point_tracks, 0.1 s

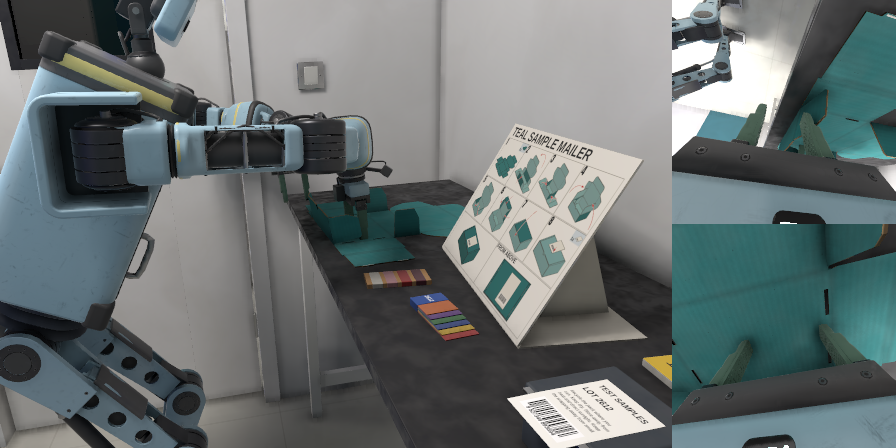R 50 10 1269, 11 94 31, 27 27 -92, 94. L -108 -74 1417, 17 97 -20, 97 -12 23, 48. Base. Camera 1235, -5 -95 -30
0: (350.9, 179.1, 1.232)
1: (348.8, 220.7, 1.322)
2: (363.2, 233.9, 1.217)
10: (288.7, 154.0, 1.441)
11: (307.6, 194.2, 1.425)
12: (282.9, 196.9, 1.410)
base: (0.000, 0.000, 0.000)

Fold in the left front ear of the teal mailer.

0: (351.3, 183.1, 1.237)
1: (349.4, 224.9, 1.325)
2: (363.8, 237.6, 1.219)
10: (297.3, 152.6, 1.426)
11: (316.5, 193.2, 1.410)
12: (291.7, 196.0, 1.394)
